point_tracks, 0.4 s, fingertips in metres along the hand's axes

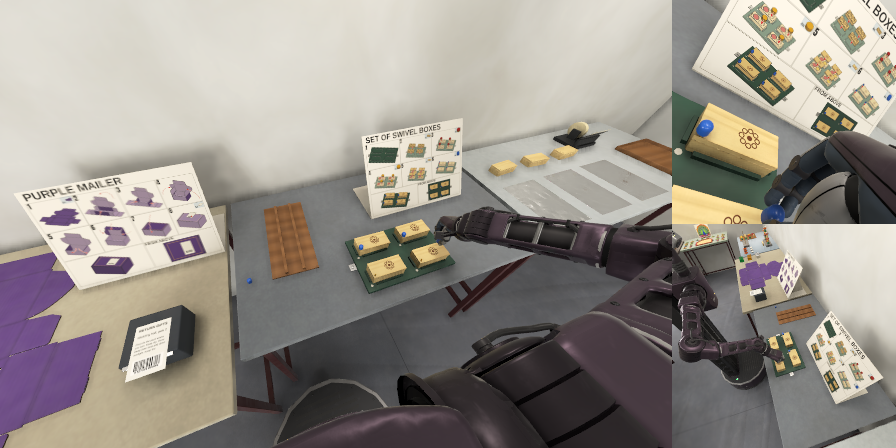R 314 46 678, 2 65 76, 8 -76 65, 8, tips 12 28 104, 20 48 105, 6 49 105, -8 35 48, -18 35 44. Base. Camera 645, 0 -66 -75
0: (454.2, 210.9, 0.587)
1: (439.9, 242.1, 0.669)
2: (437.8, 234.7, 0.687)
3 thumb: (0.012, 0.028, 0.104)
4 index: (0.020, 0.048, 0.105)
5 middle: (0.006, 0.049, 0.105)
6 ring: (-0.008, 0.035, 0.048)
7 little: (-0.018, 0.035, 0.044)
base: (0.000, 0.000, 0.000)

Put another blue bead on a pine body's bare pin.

0: (442.1, 227.9, 0.574)
1: (428.8, 256.6, 0.657)
2: (426.5, 251.0, 0.671)
3 thumb: (0.013, 0.034, 0.102)
4 index: (0.019, 0.045, 0.104)
5 middle: (0.005, 0.046, 0.104)
